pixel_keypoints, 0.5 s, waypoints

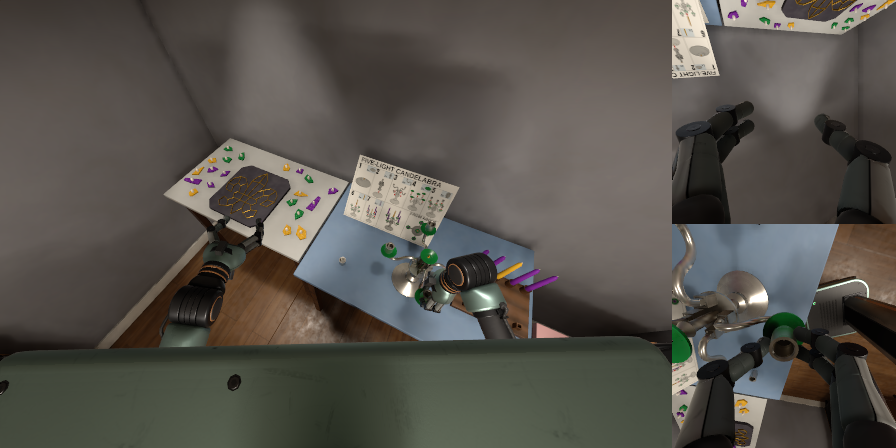R 274 214 676, -4 49 87, -20 85 -49, 22, tips 0 -22 145, 12 18 146, -12 17 146. L -252 -2 602, 6 -68 73, -98 -18 -9, 68, tips 0 43 146, 12 -41 147, -12 -42 147. Base. Camera 1683, 0 -54 -84

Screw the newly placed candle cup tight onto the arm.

R607589501593603488585606512t500512496i500493498m500494498 L387550500387493499424502501t500500500i500500500m500500500 B500500500
